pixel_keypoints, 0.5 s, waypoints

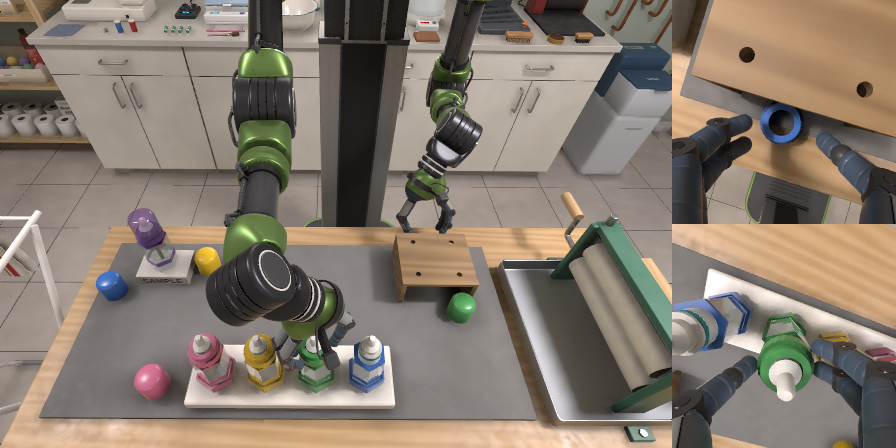R -33 199 605, -1 68 73, -90 31 -30, 49, tips 0 -33 145, 12 33 147, -12 33 147. L 211 15 890, 12 86 49, -98 19 -10, 59, tips 0 39 145, 12 -37 146, -12 -37 147. Base. Camera 734, 2 -66 -75

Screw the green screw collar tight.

R477625498492671496466690506t500524492i500479495m500479495 L588438500573511501602503500t500500500i500500500m500500499
